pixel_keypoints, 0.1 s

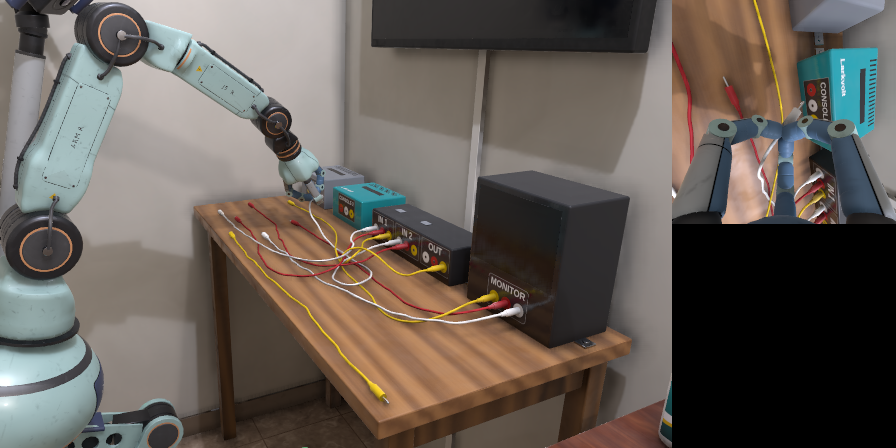R -49 -61 1333, 36 66 66, 93 -19 -32, 0, tips 0 -9 133, 5 2 130, -6 6 134. Base. Camera 436, 1 -95 -31

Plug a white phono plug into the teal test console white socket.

R455405508474461503484459497t500514489i484491486m519486479 B500500500
